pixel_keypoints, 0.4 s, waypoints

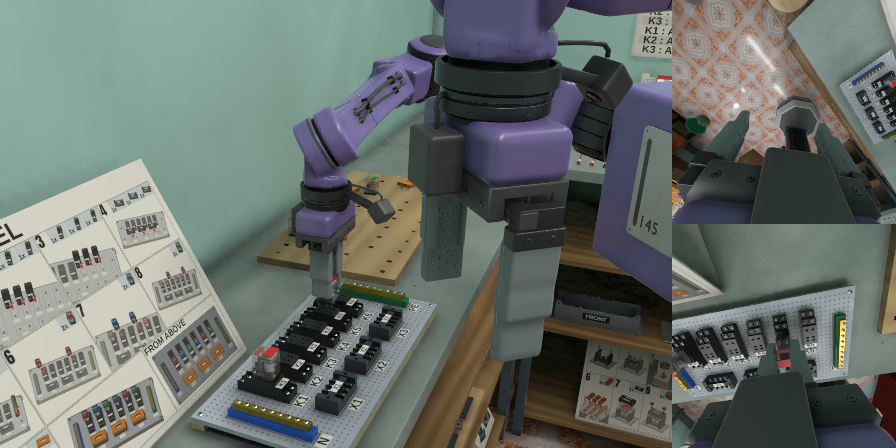R -13 85 988, 0 92 39, 40 -36 84, 20. L 91 47 452, -1 92 39, -28 -38 88, 94. Camera 549, 1 -92 -39

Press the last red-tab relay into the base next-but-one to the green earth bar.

R489474502487596510492587493 L655336500
